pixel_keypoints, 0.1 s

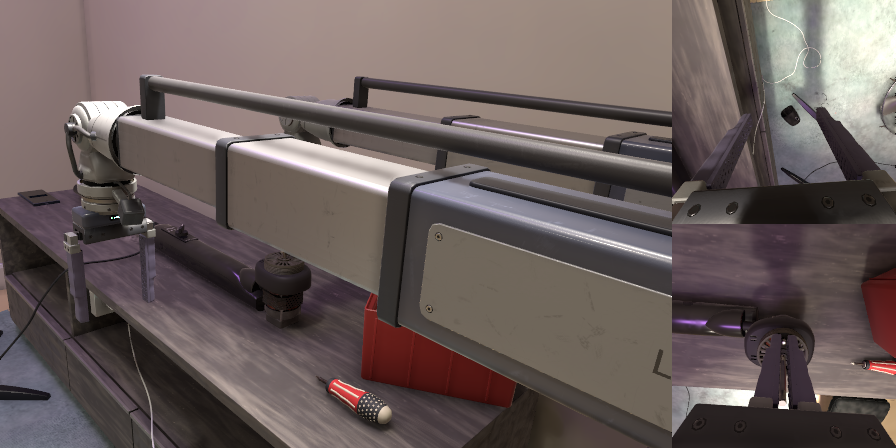R -73 42 966, -6 95 31, 71 26 -66, 7. L -301 107 727, -6 95 31, -70 18 -69, 80. Camera 493, 6 -95 -32

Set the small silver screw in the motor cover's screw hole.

R462438500451528506467538494 L275491500
